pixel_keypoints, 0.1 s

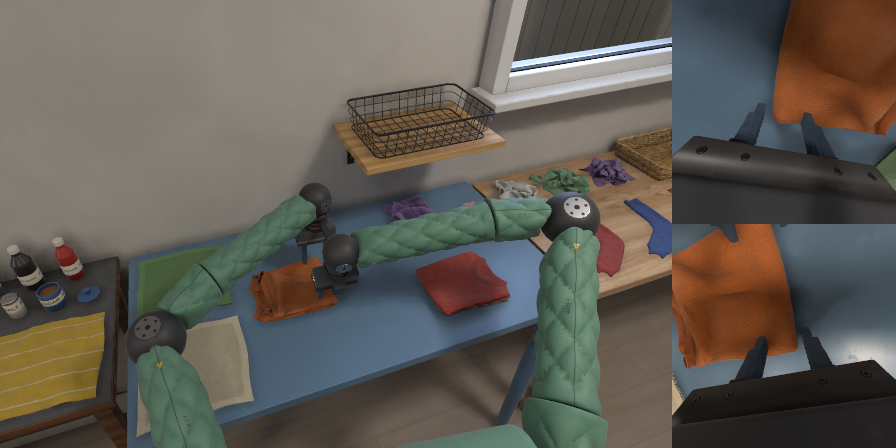R -15 181 1174, -13 55 82, 95 -17 26, 47. L -61 97 1278, -3 78 63, -95 18 -26, 51. Base. Camera 1714, -1 -77 -64

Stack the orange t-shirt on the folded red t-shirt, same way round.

R502572508483606507504601506 L481504507469554505489548504 B500500500
